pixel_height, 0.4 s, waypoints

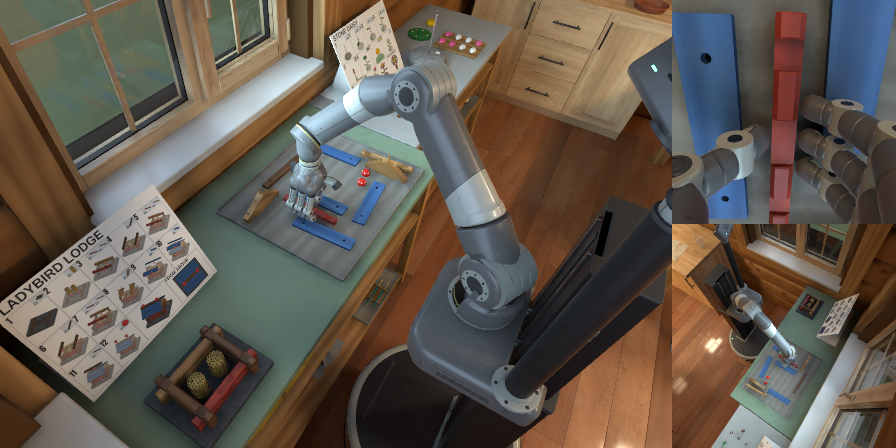R -38 994 934, 0 100 -1, -52 -1 -85, 23, tips 0 -24 175, 30 22 178, 0 22 178, -30 23 178. Base. Camera 1025, 3 75 66, 100 -4 0

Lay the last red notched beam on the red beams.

R309206030500500500492t500501500i500493500m500493500r500493500
